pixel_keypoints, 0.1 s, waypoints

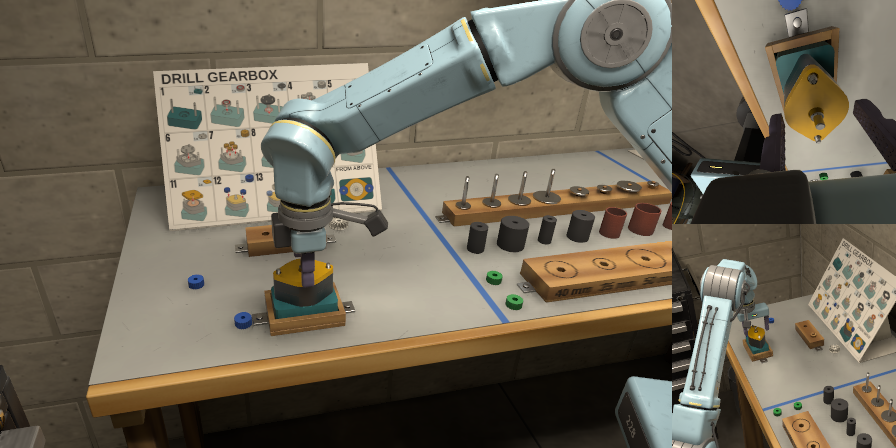R -39 71 702, -1 86 50, -21 -49 84, 64. Base. Camera 506, 1 -87 -50

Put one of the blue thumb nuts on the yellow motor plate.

R464423474470563493464530460
